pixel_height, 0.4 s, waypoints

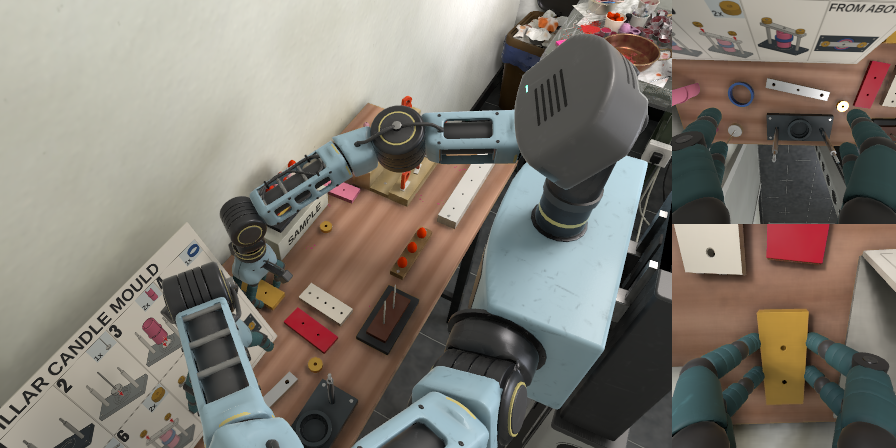R -187 956 603, 0 100 0, -56 0 -83, 37, tips 19 -27 130, 19 26 130, -19 27 131, -19 -27 130. L -180 771 339, 0 100 0, 52 0 86, 112, tips 19 66 131, 19 -66 131, -19 -66 131, -19 66 131. Base. Camera 974, -3 78 63, 100 3 0

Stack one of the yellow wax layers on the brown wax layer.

R294274074500451500485t500509498i500486496m500485496r500515496 L232373204i500499500m500499500r500500500 B500500500
